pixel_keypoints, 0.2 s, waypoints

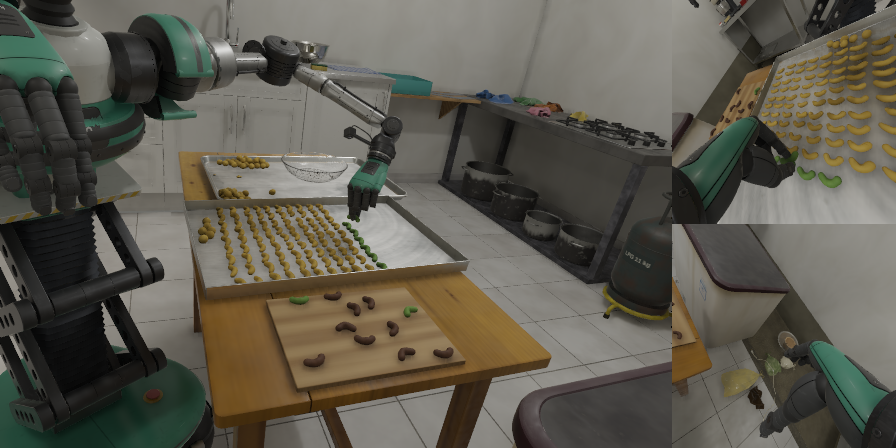R -249 -45 389, -13 90 41, 76 36 -54, 96, tips 15 -12 123, 21 106 124, 4 106 125, -13 107 122, -28 104 102. L 47 -24 1098, -13 90 43, 46 -32 83, 0, tips 15 -35 125, 16 -55 126, 6 -43 66, -10 -41 60, -21 -40 54. Base. Camera 490, 13 -90 -41

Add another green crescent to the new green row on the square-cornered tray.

R193198500 L523408521518475520512479522t501493498i501507498m500500500r500500500l500500500 B500500500
